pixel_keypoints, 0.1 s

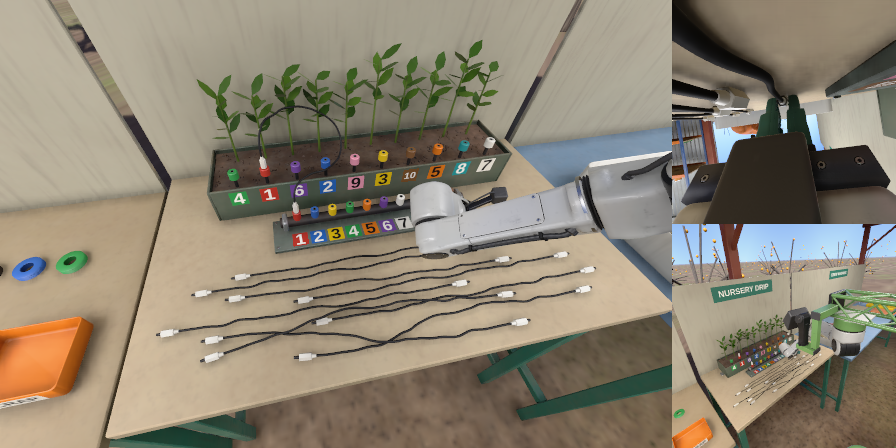R 360 17 660, 80 24 55, -21 -75 63, 11. Base. Head -12 50. Camera 535, 0 -64 -77

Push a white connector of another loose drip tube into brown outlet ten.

R625489494655512500651503490 B500500500
